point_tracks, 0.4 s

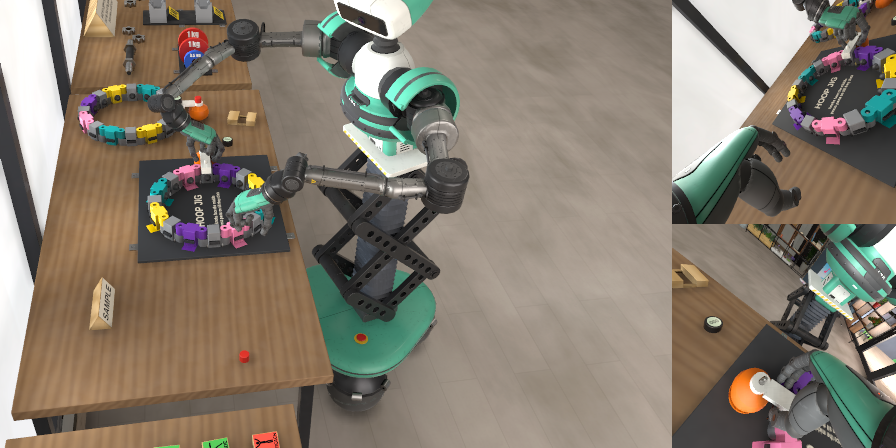R -384 -197 2019, -5 77 64, 98 -9 19, 36, tips 15 21 124, 23 72 126, 6 72 126, -10 41 58, -22 41 51. L -202 8 1645, -9 78 62, 95 25 -18, 44, tips 16 -17 124, 24 -76 125, 6 -76 125, -10 -40 66, -21 -39 59. Base. Camera 1187, 8 -78 -62
0: (201.2, 120.6, 1.942)
1: (194.7, 156.6, 2.014)
2: (213.9, 155.2, 2.024)
3: (0.015, 0.021, 0.124)
4: (0.023, 0.072, 0.126)
5: (0.006, 0.072, 0.126)
6: (-0.010, 0.041, 0.058)
7: (-0.022, 0.041, 0.051)
10: (251.4, 185.8, 1.571)
11: (263.4, 229.8, 1.640)
12: (238.4, 223.2, 1.651)
13: (0.016, -0.017, 0.124)
14: (0.024, -0.076, 0.125)
15: (0.006, -0.076, 0.125)
16: (-0.010, -0.040, 0.066)
17: (-0.021, -0.039, 0.059)
base: (0.000, 0.000, 0.000)

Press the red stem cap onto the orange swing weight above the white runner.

0: (201.1, 115.0, 1.932)
1: (194.3, 151.4, 2.003)
2: (214.2, 150.0, 2.014)
6: (-0.010, 0.040, 0.065)
7: (-0.021, 0.039, 0.058)
10: (251.1, 190.2, 1.560)
11: (262.4, 233.7, 1.630)
12: (238.8, 228.4, 1.638)
13: (0.015, -0.020, 0.124)
14: (0.024, -0.075, 0.125)
15: (0.006, -0.075, 0.125)
17: (-0.021, -0.039, 0.058)
